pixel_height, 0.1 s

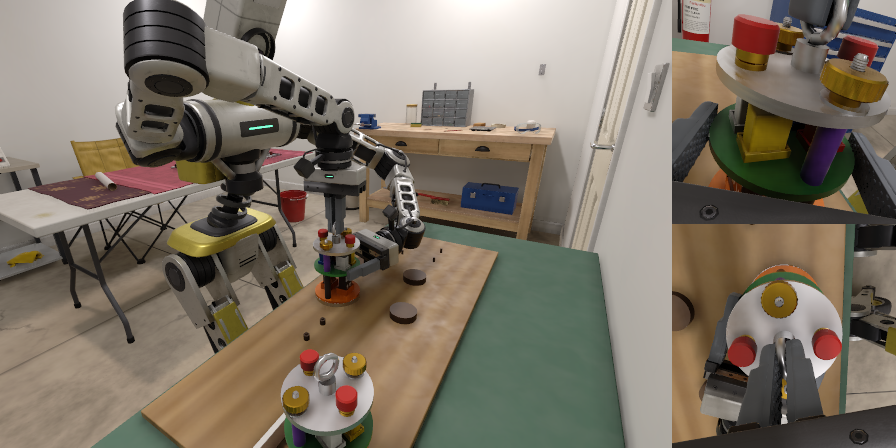R -6 254 639, 0 100 0, -91 0 41, 6. L -3 339 640, -83 9 -56, -56 0 83, 94. Base. Camera 424, -1 36 93, 100 2 0

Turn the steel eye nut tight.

R335225170500500500538 L337263086500500500490 B500500500
